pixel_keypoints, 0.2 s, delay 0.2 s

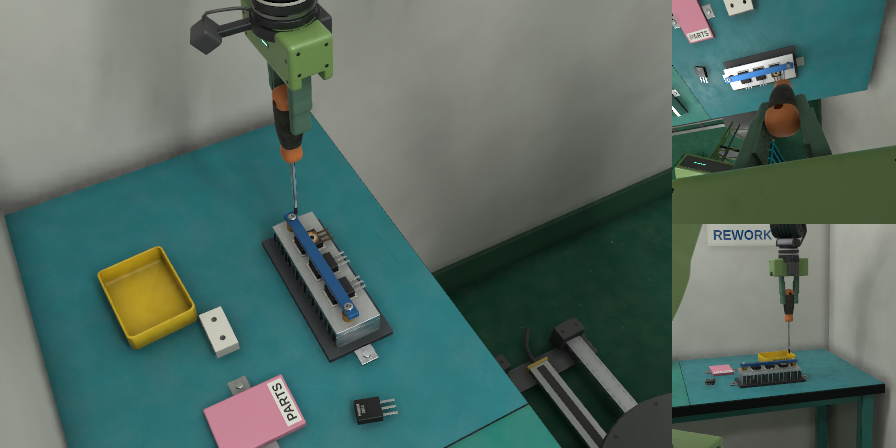R -49 -117 791, 1 64 77, -50 -66 56, 31. Base. Camera 769, -1 -65 -76

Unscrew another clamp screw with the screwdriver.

R444205514452349522450332502 B500500500
